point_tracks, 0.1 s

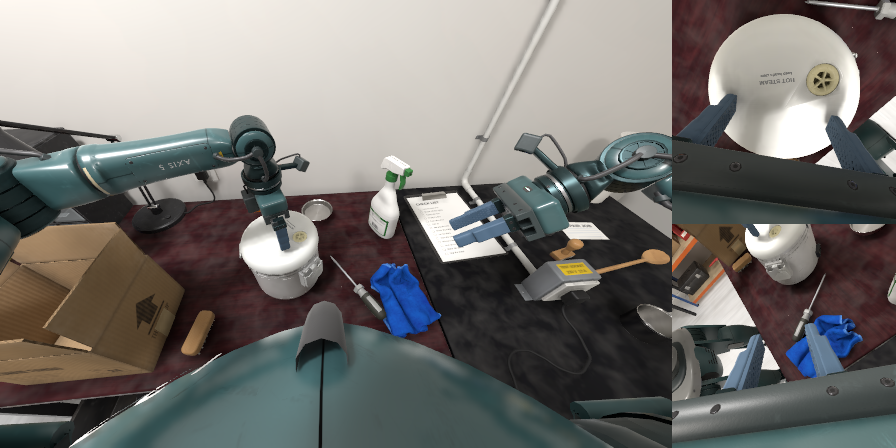R 217 12 391, -75 42 51, 30 -48 83, 46. L -135 8 510, -1 67 74, 46 66 -59, 100. Base. Head -2 47. Camera 580, 0 -68 -74
0: (543.8, 196.7, 0.329)
1: (462.6, 239.9, 0.363)
2: (456.4, 220.7, 0.418)
10: (264.0, 184.3, 0.421)
11: (284.4, 245.5, 0.474)
12: (268.3, 210.1, 0.545)
base: (0.000, 0.000, 0.000)
head: (-0.044, 0.827)

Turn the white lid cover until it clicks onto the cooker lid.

0: (571.5, 194.6, 0.312)
1: (484.6, 242.8, 0.351)
2: (473.7, 217.9, 0.402)
10: (263.7, 184.4, 0.421)
11: (271.7, 248.0, 0.470)
12: (279.3, 208.1, 0.550)
